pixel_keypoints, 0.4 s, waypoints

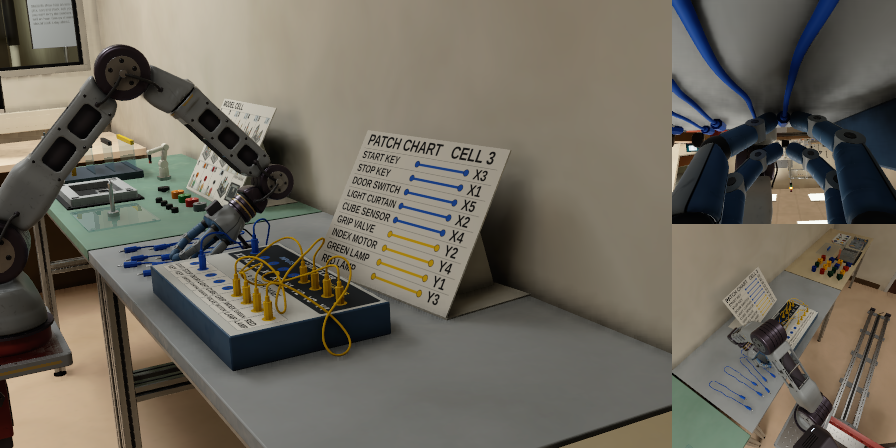R -313 77 1816, -71 67 -23, 44 17 -88, 11, tips 18 -13 147, 18 13 147, -18 9 147, -18 -9 147. Base. Camera 510, -6 -97 -23

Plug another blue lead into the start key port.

R390497500346553497349556503t500507498i500489496m500490496r500510496
